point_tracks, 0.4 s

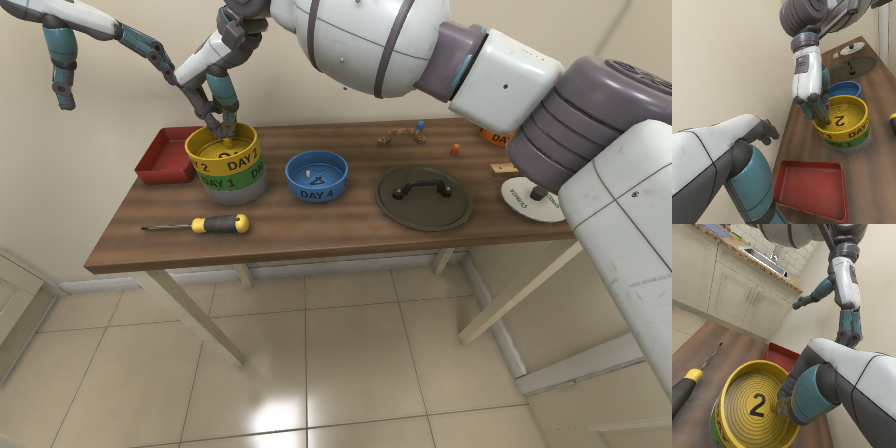R -224 -187 530, -1 64 77, -98 -16 12, 0, tips 20 49 153, 25 65 155, 9 54 85. L -403 -251 510, 0 65 76, -78 47 -40, 119, tips 21 30 142, 30 -146 143, 6 -146 144. Base. Camera 397, 0 -65 -76
0: (198.6, 61.5, 0.438)
1: (226.5, 129.1, 0.529)
2: (217.1, 127.9, 0.531)
3: (0.020, 0.049, 0.153)
4: (0.025, 0.065, 0.155)
5: (0.009, 0.054, 0.085)
10: (76.9, 12.3, 0.418)
11: (80.5, 101.7, 0.482)
12: (161.3, 81.5, 0.538)
13: (0.021, 0.030, 0.142)
14: (0.030, -0.146, 0.143)
15: (0.006, -0.146, 0.144)
base: (0.000, 0.000, 0.000)

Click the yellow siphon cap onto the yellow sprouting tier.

0: (196.0, 54.6, 0.432)
1: (224.7, 124.4, 0.522)
2: (215.0, 123.3, 0.525)
3: (0.022, 0.054, 0.152)
4: (0.026, 0.057, 0.153)
10: (78.3, 13.5, 0.422)
11: (81.7, 102.1, 0.485)
12: (161.9, 82.1, 0.541)
14: (0.030, -0.147, 0.142)
